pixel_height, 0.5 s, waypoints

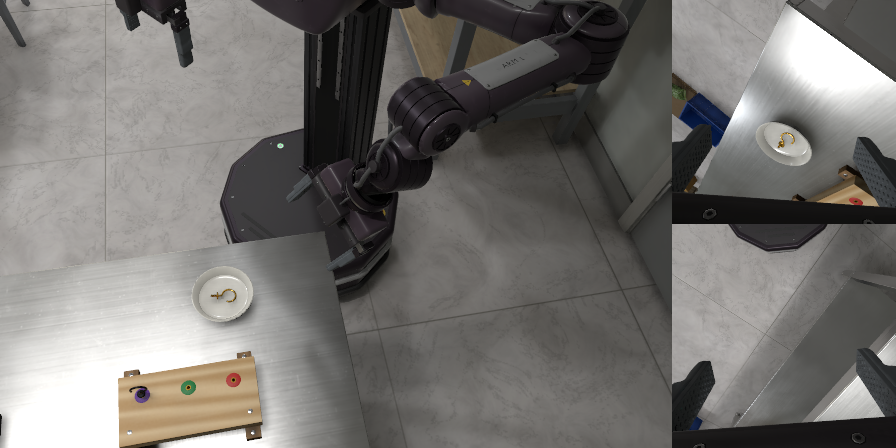R -242 680 757, 0 100 0, 77 0 -63, 110. L 7 810 499, -49 87 5, 52 35 -78, 110. Camera 946, 4 85 53, 100 -5 0

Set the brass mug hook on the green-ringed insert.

R158038266 L243270084464551486500
